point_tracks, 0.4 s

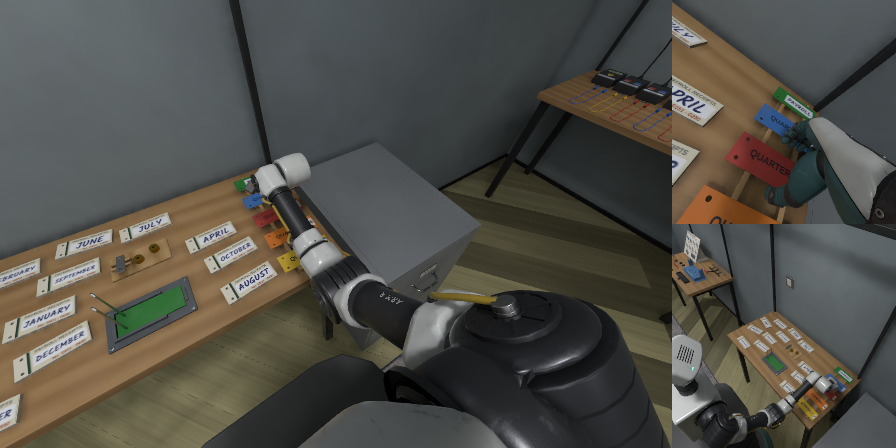R -186 -59 837, -7 67 74, -55 -65 53, 68, tips 15 5 124, 21 88 126, 4 88 125, -12 89 122, -28 91 109. Base. Head -34 49. Camera 662, 2 -64 -77
0: (271.2, 172.8, 0.748)
1: (281.5, 212.8, 0.814)
2: (269.4, 195.6, 0.860)
3: (0.015, 0.005, 0.124)
4: (0.021, 0.088, 0.126)
5: (0.004, 0.088, 0.125)
6: (-0.012, 0.089, 0.122)
7: (-0.028, 0.091, 0.109)
base: (0.000, 0.000, 0.000)
head: (-0.598, 0.849)

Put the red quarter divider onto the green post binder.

0: (272.8, 179.7, 0.768)
1: (282.7, 218.0, 0.834)
2: (270.8, 201.4, 0.879)
3: (0.015, 0.009, 0.124)
4: (0.021, 0.086, 0.126)
5: (0.004, 0.085, 0.125)
6: (-0.012, 0.086, 0.122)
7: (-0.028, 0.088, 0.109)
head: (-0.597, 0.849)
